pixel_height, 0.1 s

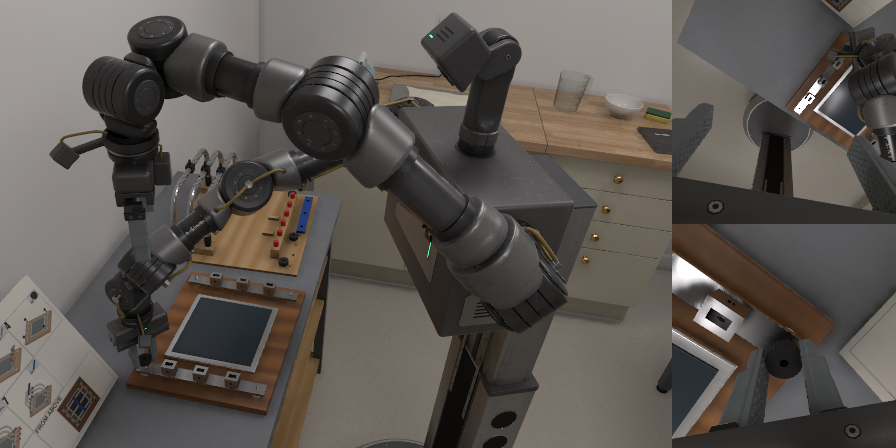R -341 995 860, 1 100 -1, -77 0 -64, 26. L -240 516 689, 0 100 0, -21 0 98, 110. Base. Camera 1054, 4 58 81, 100 -7 0

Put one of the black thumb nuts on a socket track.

R143359054500500500474 L143226538 B500500500
